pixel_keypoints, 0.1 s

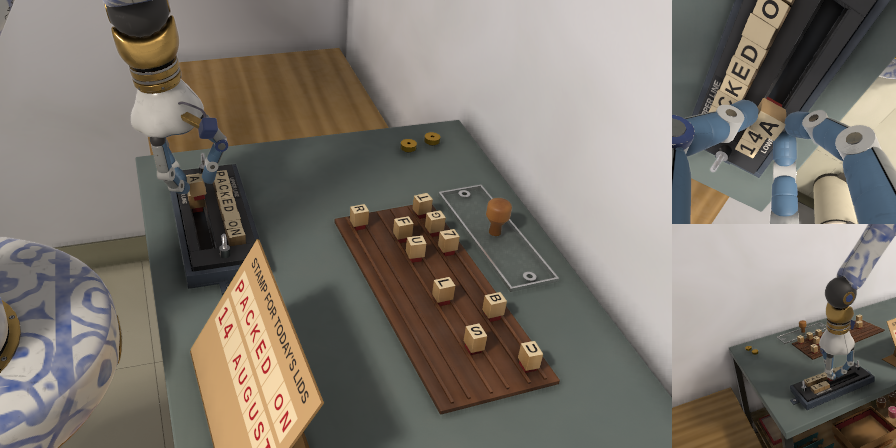R -204 -60 1096, 10 77 63, -96 24 -14, 17, tips 0 -30 146, 8 5 147, -9 6 147. Base. Camera 1499, 3 -80 -61

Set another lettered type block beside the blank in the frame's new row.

R330329506358439505342445507t500503501i497499500m500500500 B500500500
